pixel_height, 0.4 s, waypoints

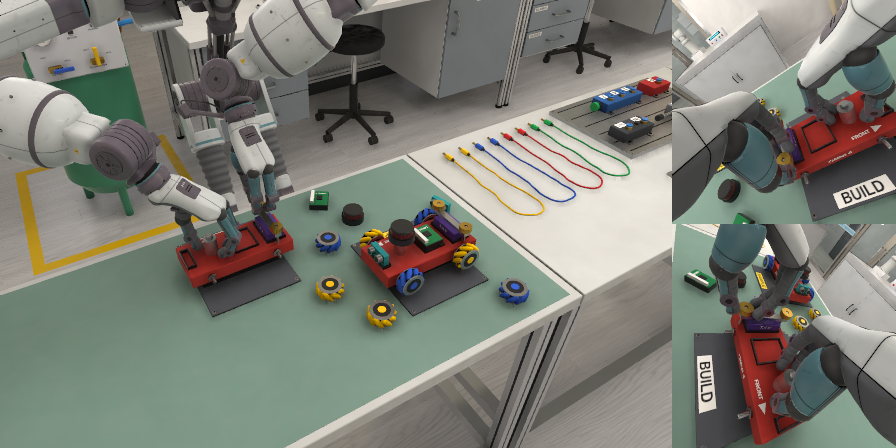R -257 705 782, -1 100 1, 98 1 -18, 36, tips 22 30 153, 34 87 154, 9 86 154. L -172 673 881, 2 100 -3, -56 4 83, 19, tips 21 -36 153, 33 -75 154, 9 -77 155. Base. Camera 780, -1 64 77, 100 1 0

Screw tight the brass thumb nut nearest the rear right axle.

R210247064500500500506t500496501i501503501m500501500 L257201106499592501481t503474492i499509497m499511495 B500500500
